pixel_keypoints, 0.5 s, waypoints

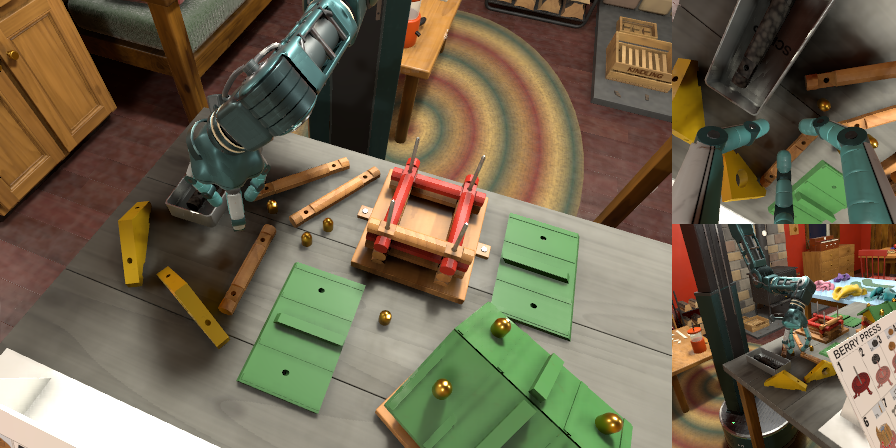R -156 -31 648, -11 53 84, 96 26 -4, 41, tips 0 -29 152, 25 15 152, -25 15 152. Base. Camera 590, 2 -57 -82

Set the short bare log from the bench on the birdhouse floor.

R403461437397532446435542442t500500500i500500500m500500500 B500500500
